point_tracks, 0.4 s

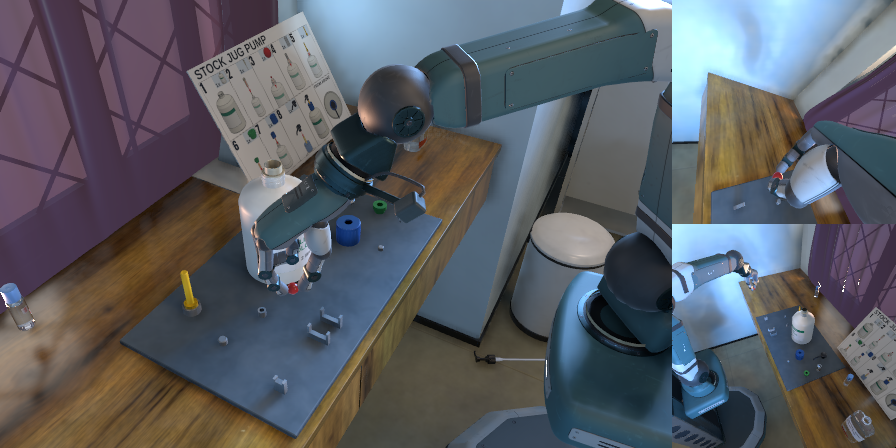R -49 69 643, 0 78 62, -98 13 -17, 2, tips 16 35 124, 16 61 125, 7 44 66. Base. Camera 721, 0 -78 -63
0: (287.4, 198.8, 0.568)
1: (302.1, 281.5, 0.645)
2: (283.2, 284.4, 0.641)
3: (0.016, 0.035, 0.124)
4: (0.016, 0.061, 0.125)
5: (0.007, 0.044, 0.066)
base: (0.000, 0.000, 0.000)

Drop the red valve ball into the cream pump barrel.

0: (286.2, 179.7, 0.553)
1: (300.4, 266.8, 0.630)
2: (282.8, 269.3, 0.627)
3: (0.016, 0.038, 0.123)
4: (0.016, 0.058, 0.124)
5: (0.006, 0.044, 0.066)
